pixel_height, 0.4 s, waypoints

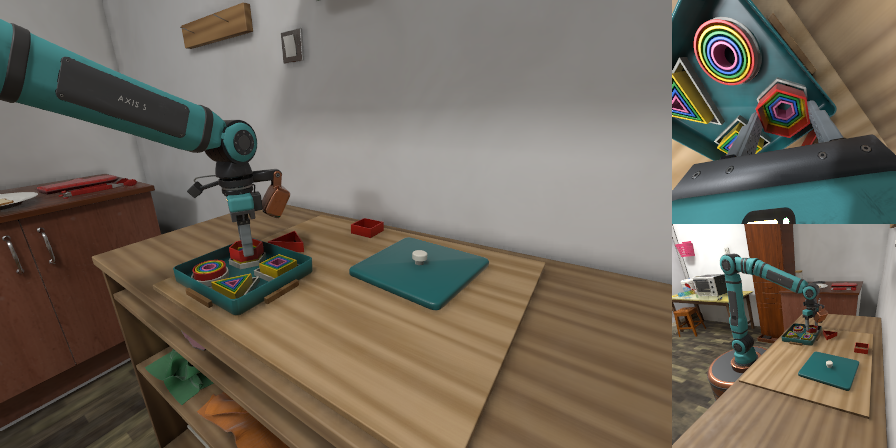R -214 282 674, 0 100 0, -36 0 93, 63. Base. Camera 340, -2 34 94, 100 5 0

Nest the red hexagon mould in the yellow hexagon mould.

R246249042500500500498 B500500500
